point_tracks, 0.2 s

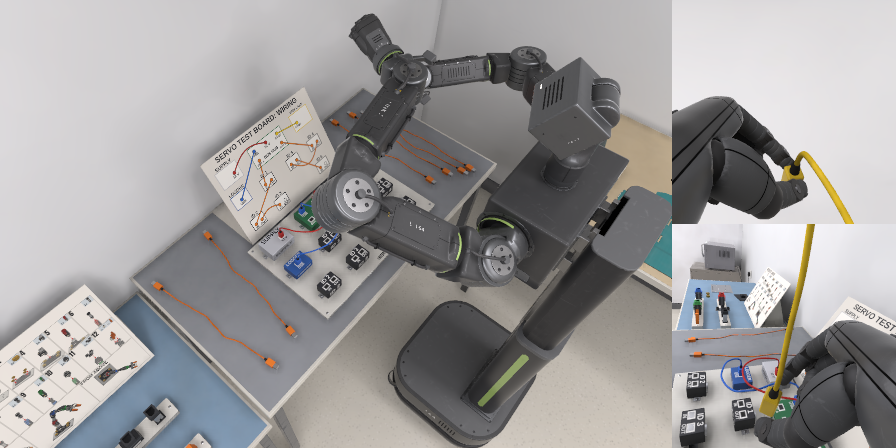R 122 -217 1328, -4 94 34, -96 6 -27, 19, tips 13 17 104, 13 62 105, 6 36 62, -8 34 55, -18 33 50. L 59 -420 1047, -27 -39 88, 45 76 47, 2, tips 13 -28 104, 14 -48 105, 6 -38 53, -8 -36 47, -18 -35 43. Base. Camera 2067, -2 -55 -84
0: (382.5, 98.9, 1.287)
1: (386.1, 143.7, 1.333)
2: (372.7, 143.9, 1.323)
3: (0.013, 0.017, 0.104)
4: (0.013, 0.062, 0.105)
5: (0.006, 0.036, 0.062)
6: (-0.008, 0.034, 0.055)
7: (-0.018, 0.033, 0.050)
10: (382.3, 30.8, 0.942)
11: (364.4, 33.5, 1.052)
12: (360.1, 23.9, 1.042)
13: (0.013, -0.028, 0.104)
14: (0.014, -0.048, 0.105)
15: (0.006, -0.038, 0.053)
16: (-0.008, -0.036, 0.047)
17: (-0.018, -0.035, 0.043)
base: (0.000, 0.000, 0.000)

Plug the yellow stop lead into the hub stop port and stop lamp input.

0: (383.3, 100.6, 1.285)
1: (386.8, 145.5, 1.330)
2: (373.5, 145.7, 1.320)
5: (0.006, 0.036, 0.061)
10: (382.2, 30.7, 0.942)
11: (364.2, 33.1, 1.052)
12: (360.3, 24.3, 1.043)
13: (0.015, -0.047, 0.096)
14: (0.017, -0.029, 0.097)
17: (-0.018, -0.034, 0.044)
